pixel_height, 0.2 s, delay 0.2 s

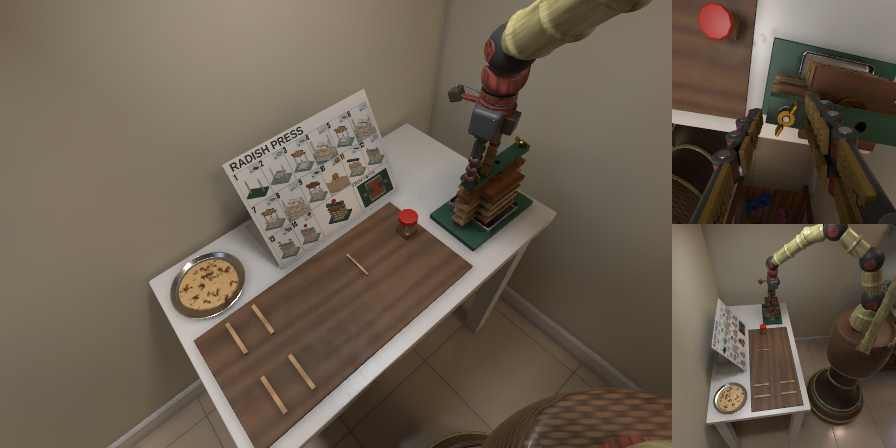R 262 591 602, -1 100 1, 62 0 78, 44. Camera 801, -6 78 62, 100 8 0

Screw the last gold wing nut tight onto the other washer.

R475170210501386499500
